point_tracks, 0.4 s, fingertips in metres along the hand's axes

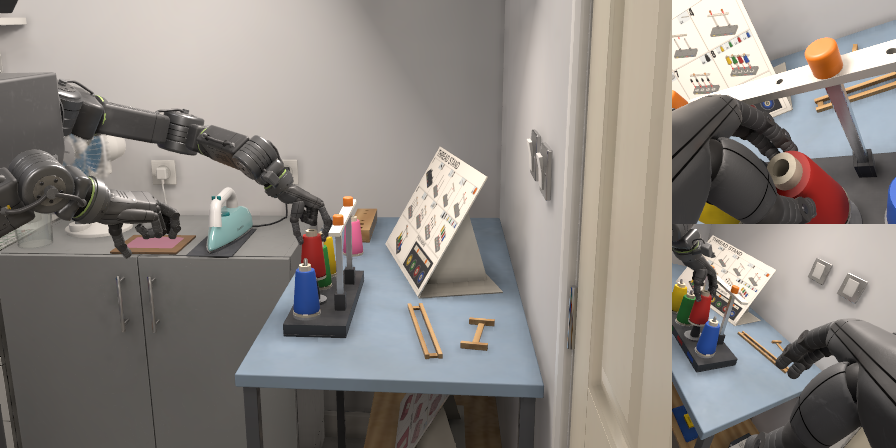R -280 25 1150, 15 73 66, 85 -44 30, 57, tips 13 5 105, 20 74 105, 6 74 106, -8 34 56, -18 33 50. L -49 28 1586, 12 99 6, -93 13 -35, 34, tips 12 -15 104, 20 -60 105, 5 -61 105, -8 -35 47, -18 -35 43. Base. Camera 1449, -3 -97 -25
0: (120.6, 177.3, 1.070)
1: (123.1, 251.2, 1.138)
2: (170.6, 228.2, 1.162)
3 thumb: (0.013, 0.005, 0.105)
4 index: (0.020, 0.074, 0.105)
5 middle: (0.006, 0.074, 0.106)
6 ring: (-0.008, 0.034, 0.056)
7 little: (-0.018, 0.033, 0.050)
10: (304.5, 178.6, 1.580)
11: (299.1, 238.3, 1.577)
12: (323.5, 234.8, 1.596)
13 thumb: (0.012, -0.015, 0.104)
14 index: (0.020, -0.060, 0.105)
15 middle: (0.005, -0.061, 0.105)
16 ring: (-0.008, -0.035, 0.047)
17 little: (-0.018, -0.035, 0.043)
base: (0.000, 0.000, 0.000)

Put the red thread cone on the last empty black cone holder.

0: (120.5, 177.3, 1.070)
1: (123.0, 251.3, 1.138)
2: (170.5, 228.2, 1.161)
3 thumb: (0.013, 0.004, 0.105)
7 little: (-0.018, 0.033, 0.049)
10: (305.3, 200.8, 1.592)
11: (303.4, 259.6, 1.592)
12: (321.0, 256.9, 1.606)
13 thumb: (0.013, -0.027, 0.103)
14 index: (0.019, -0.054, 0.104)
15 middle: (0.005, -0.056, 0.103)
16 ring: (-0.008, -0.034, 0.048)
17 little: (-0.018, -0.035, 0.042)
